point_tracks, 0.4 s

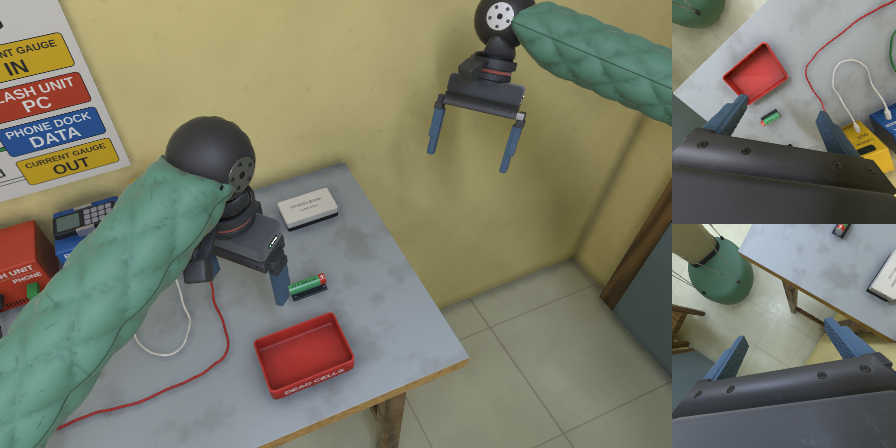R 212 -111 844, -17 91 37, -91 -29 30, 107. L -117 75 683, 4 67 75, -91 -29 31, 96. Camera 728, -4 -66 -75
0: (487.4, 78.6, 0.799)
1: (506.5, 164.4, 0.824)
2: (428.9, 144.6, 0.863)
10: (227.1, 218.3, 0.593)
11: (208.0, 266.2, 0.701)
12: (284.0, 295.0, 0.665)

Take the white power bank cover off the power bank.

0: (465.7, 94.7, 0.851)
1: (464.7, 177.0, 0.841)
2: (400.5, 147.1, 0.896)
10: (256.1, 180.9, 0.678)
11: (243.1, 222.3, 0.793)
12: (296.0, 258.4, 0.744)
